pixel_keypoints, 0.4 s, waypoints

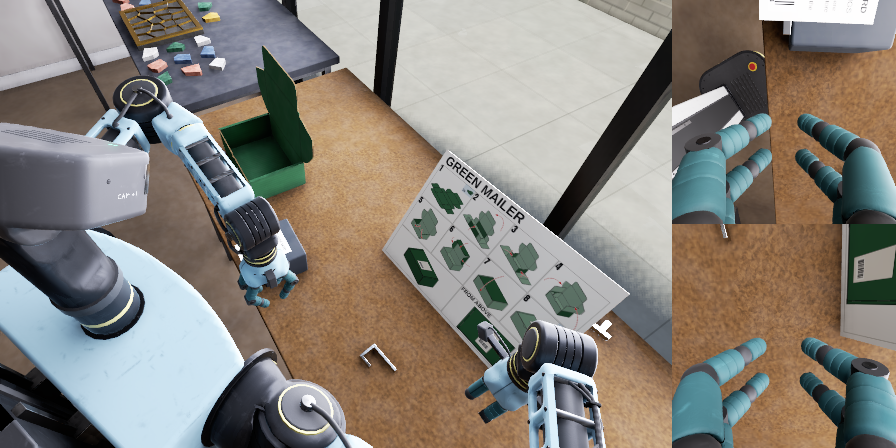R 265 293 681, -6 59 80, 88 -35 32, 30, tips 19 -23 131, 19 23 131, -19 23 131, -19 -22 131. L -131 134 804, 0 61 79, 88 -38 29, 22, tips 19 19 132, 19 -19 131, -19 -19 131, -19 19 131. Base. Camera 1629, -1 -61 -79

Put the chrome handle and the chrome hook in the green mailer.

R684723501641765500665742502t500500500i500500500m500500500r500499500 L425548501445590502423605500t500500499i500500500m500500500r500500500 B517398536
